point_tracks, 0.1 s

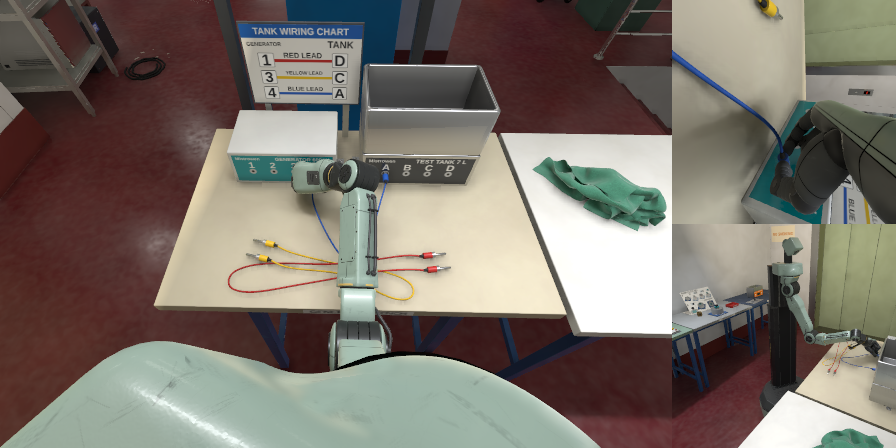R -60 -126 942, 6 -22 97, -100 3 7, 2, tips 23 41 129, 25 70 131, 8 54 75, -14 52 67. Base. Head 39 55. Camera 742, 0 -58 -81
0: (308.1, 183.1, 0.825)
1: (317.7, 178.4, 0.941)
2: (309.9, 178.7, 0.943)
3: (0.023, 0.041, 0.129)
4: (0.025, 0.070, 0.131)
5: (0.008, 0.054, 0.075)
6: (-0.014, 0.052, 0.067)
base: (0.000, 0.000, 0.000)
head: (0.682, 0.952)

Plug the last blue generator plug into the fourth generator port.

0: (308.5, 181.9, 0.829)
1: (317.7, 177.4, 0.945)
2: (310.8, 177.6, 0.947)
3: (0.025, 0.061, 0.117)
4: (0.028, 0.050, 0.118)
